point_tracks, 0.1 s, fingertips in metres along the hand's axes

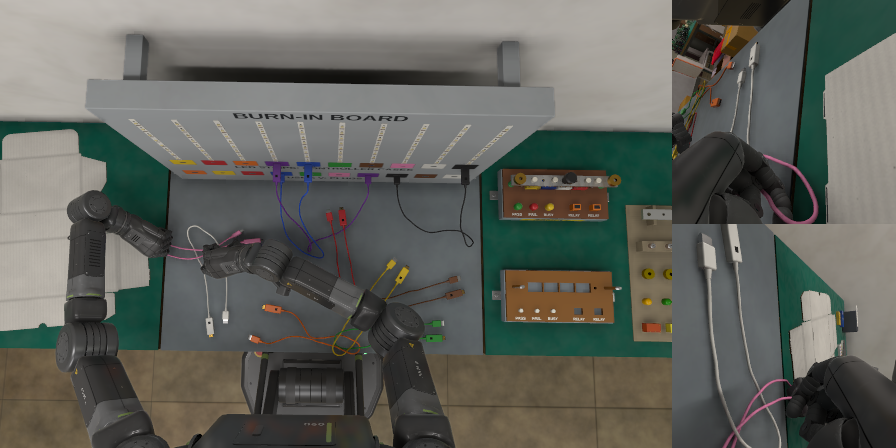R -284 64 1212, -35 -41 84, -84 53 -8, 17, tips 17 25 106, 17 69 107, 6 44 74, -10 40 66, -22 39 60. L -441 39 1274, 26 -9 96, -63 -77 10, 0, tips 16 -42 107, 19 -51 108, 7 -45 63, -10 -43 56, -22 -42 51. Base. Camera 1275, 1 -13 -99
0: (227.1, 273.6, 1.111)
1: (225.7, 245.2, 1.213)
2: (212.8, 253.3, 1.210)
3 thumb: (0.017, 0.025, 0.106)
4 index: (0.017, 0.069, 0.107)
5 middle: (0.006, 0.044, 0.074)
6 ring: (-0.010, 0.040, 0.066)
7 little: (-0.022, 0.039, 0.060)
10: (133.9, 244.1, 1.159)
11: (162.0, 234.9, 1.275)
12: (166.6, 240.9, 1.273)
13 thumb: (0.016, -0.042, 0.107)
14 index: (0.019, -0.051, 0.108)
15 middle: (0.007, -0.045, 0.063)
16 ring: (-0.010, -0.043, 0.056)
17 little: (-0.022, -0.042, 0.051)
base: (0.000, 0.000, 0.000)

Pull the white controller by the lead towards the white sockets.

0: (217.5, 263.6, 1.134)
1: (216.6, 236.8, 1.237)
2: (204.2, 244.9, 1.234)
3 thumb: (0.017, 0.024, 0.106)
5 middle: (0.006, 0.044, 0.075)
7 little: (-0.021, 0.038, 0.060)
10: (133.9, 244.2, 1.159)
11: (161.9, 235.0, 1.275)
12: (166.5, 241.0, 1.273)
13 thumb: (0.020, -0.055, 0.098)
14 index: (0.023, -0.038, 0.099)
17 little: (-0.021, -0.041, 0.052)
base: (0.000, 0.000, 0.001)
